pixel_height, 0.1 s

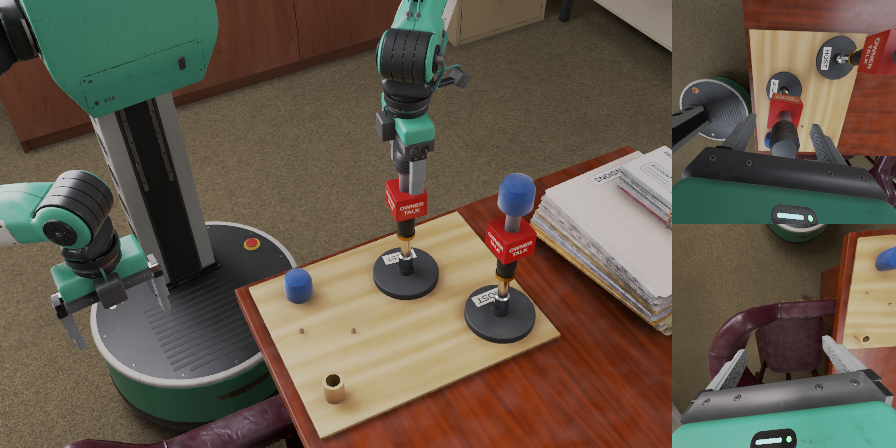R -342 787 636, 0 100 0, 86 0 50, 110. L 65 776 910, 0 100 0, 26 0 -96, 79. Camera 1036, -4 70 71, 100 6 0

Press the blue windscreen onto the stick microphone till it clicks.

R122320247500500500500 L406169259500500500531
